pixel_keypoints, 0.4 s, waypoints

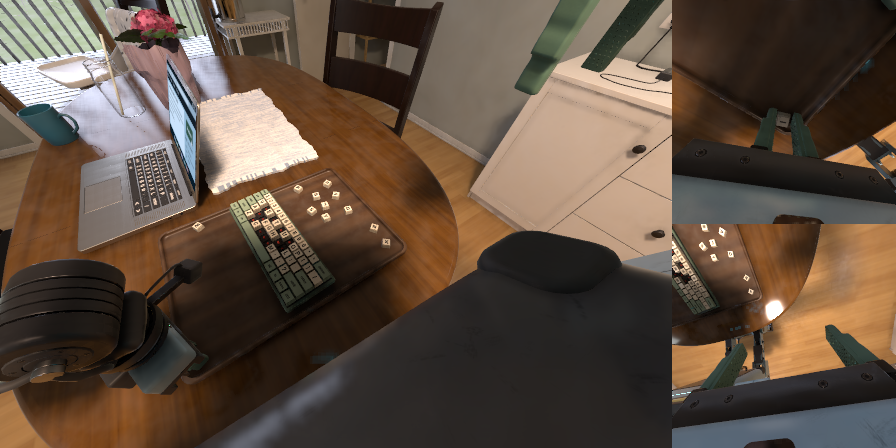R 238 -160 228, 0 61 79, 88 -38 29, 110. L -223 203 348, 0 61 79, 82 46 -35, 21. Base. Camera 428, 0 -61 -79

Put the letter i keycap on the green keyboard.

R880066500 L307669511366706509351680509
